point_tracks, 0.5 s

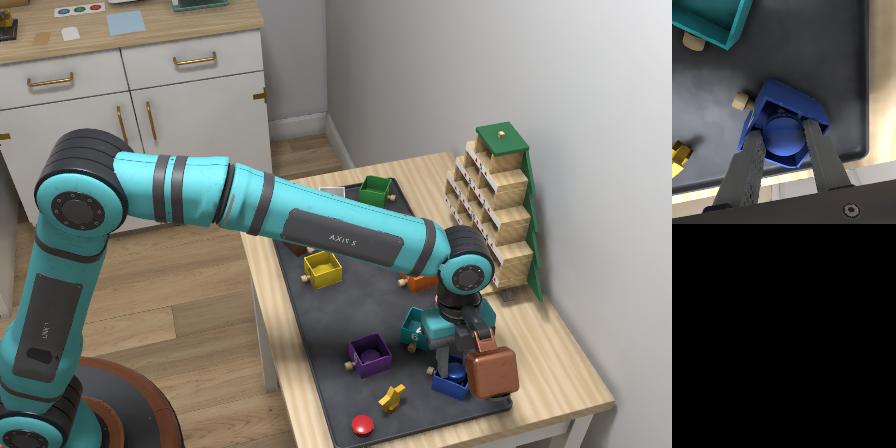R 201 239 1208, 5 83 56, 97 -18 18, 34. Camera 1050, -1 -73 -68
0: (457.8, 311.0, 1.141)
1: (439.3, 368.6, 1.203)
2: (469.2, 361.7, 1.213)

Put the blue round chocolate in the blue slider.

0: (462.9, 324.6, 1.142)
1: (442.1, 374.6, 1.215)
2: (467.5, 364.1, 1.231)
